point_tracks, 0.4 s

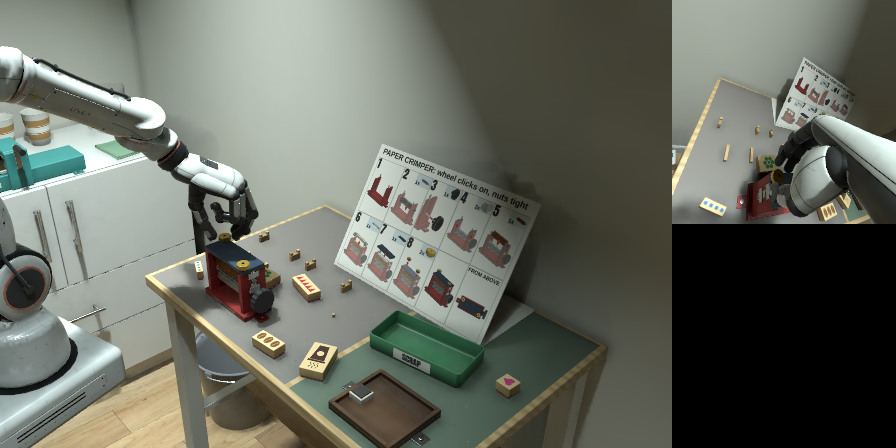R -238 14 1437, 2 88 47, 98 -12 18, 28, tips 22 42 177, 34 91 178, 9 91 178, -14 57 94, -31 56 85. Base. Camera 831, 0 -88 -47
0: (216.8, 177.9, 1.380)
1: (211.4, 230.8, 1.433)
2: (234.0, 228.1, 1.441)
3: (0.022, 0.042, 0.177)
4: (0.034, 0.091, 0.178)
5: (0.009, 0.091, 0.178)
6: (-0.014, 0.057, 0.094)
7: (-0.031, 0.056, 0.085)
base: (0.000, 0.000, 0.000)

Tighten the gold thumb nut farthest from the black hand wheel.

0: (216.9, 177.9, 1.382)
1: (211.8, 229.4, 1.440)
2: (233.9, 229.8, 1.436)
3: (0.022, 0.041, 0.177)
4: (0.033, 0.091, 0.178)
5: (0.008, 0.092, 0.178)
7: (-0.030, 0.056, 0.084)
